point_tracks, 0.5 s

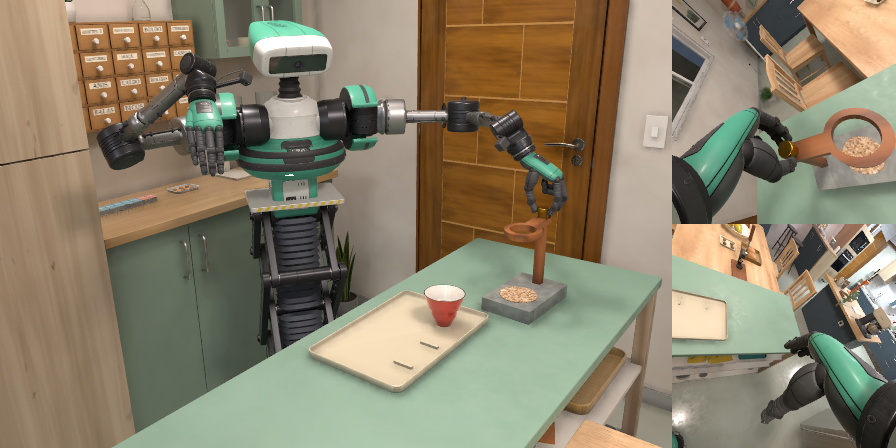R -260 -132 1309, 3 95 31, 24 29 -92, 96, tips 15 -12 123, 21 106 124, 4 106 125, -13 107 122, -28 104 102. L 506 -38 1477, 4 95 32, -86 -13 49, 23, tips 16 -27 124, 24 -65 126, 6 -65 125, -10 -40 64, -21 -39 58. Base. Camera 674, -3 -95 -31
0: (209.8, 106.3, 1.272)
1: (213.6, 157.1, 1.363)
2: (216.8, 167.9, 1.256)
3: (0.015, -0.012, 0.123)
4: (0.021, 0.106, 0.124)
5: (0.004, 0.106, 0.125)
6: (-0.013, 0.107, 0.122)
7: (-0.028, 0.104, 0.102)
10: (546.0, 159.3, 1.438)
11: (533.3, 206.5, 1.487)
12: (551.4, 208.5, 1.466)
13: (0.016, -0.027, 0.124)
14: (0.024, -0.065, 0.126)
15: (0.006, -0.065, 0.125)
16: (-0.010, -0.040, 0.064)
17: (-0.021, -0.039, 0.058)
base: (0.000, 0.000, 0.000)

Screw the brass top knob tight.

0: (209.8, 106.4, 1.271)
1: (213.6, 157.2, 1.362)
2: (216.8, 168.1, 1.255)
10: (546.3, 158.8, 1.438)
11: (540.5, 205.5, 1.488)
12: (544.6, 208.7, 1.463)
13: (0.016, -0.045, 0.119)
14: (0.022, -0.052, 0.121)
15: (0.006, -0.056, 0.122)
16: (-0.010, -0.040, 0.058)
17: (-0.020, -0.040, 0.054)
